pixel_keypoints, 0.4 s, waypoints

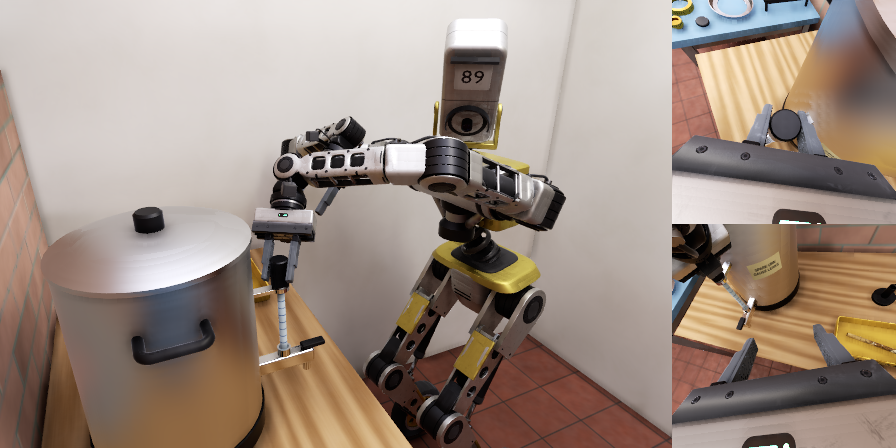R -68 -45 1104, -49 84 -24, -75 -26 60, 79. L -105 92 864, -10 93 -36, -99 -5 13, 33. Base. Camera 702, 0 -92 -40

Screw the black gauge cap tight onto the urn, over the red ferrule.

R495407500 L475493466431566519442579491 B500500500
